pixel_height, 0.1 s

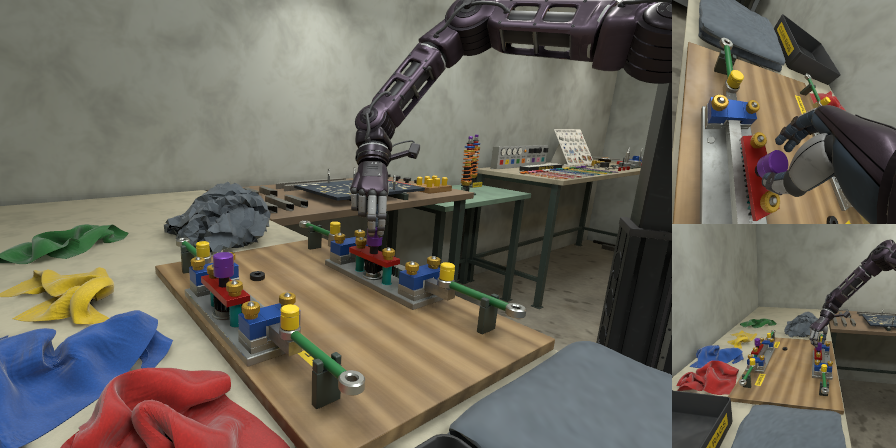R 78 191 731, 1 100 0, -13 0 -99, 35, tips 13 15 105, 20 63 106, 5 63 105, -8 33 53, -18 33 48. Base. Camera 319, 1 25 97, 100 -3 0

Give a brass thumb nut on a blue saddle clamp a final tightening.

R384219145506514499499t500500500i500500500m500500500r500500501l501500501 B500500500
